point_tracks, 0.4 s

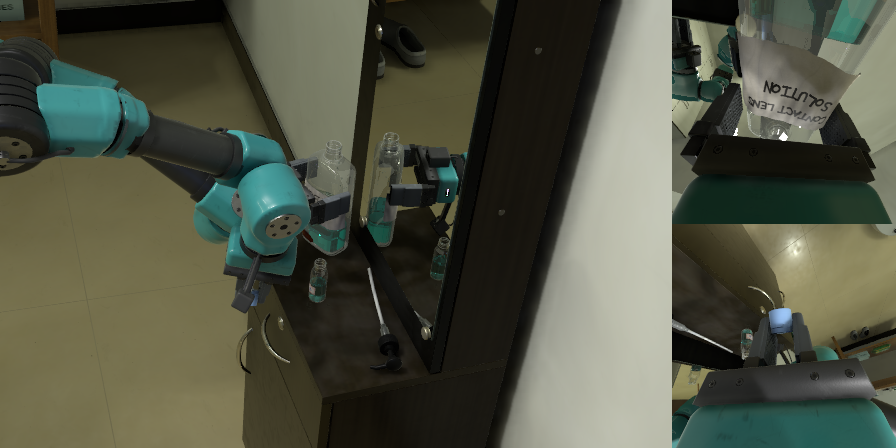R -124 92 1646, -22 63 75, -97 -18 -14, 22. L -16 -64 1853, 85 -27 44, -51 -58 63, 94. Camera 1254, 8 -77 -63
0: (265.1, 235.1, 1.557)
1: (264.9, 288.2, 1.649)
2: (236.7, 283.3, 1.643)
10: (261.0, 203.8, 1.799)
11: (307.9, 165.7, 1.889)
12: (342.9, 204.2, 1.817)

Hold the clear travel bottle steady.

0: (262.9, 235.0, 1.551)
1: (251.6, 286.6, 1.643)
2: (227.9, 286.1, 1.629)
10: (239.7, 209.5, 1.783)
11: (287.9, 170.8, 1.873)
12: (322.5, 210.0, 1.801)
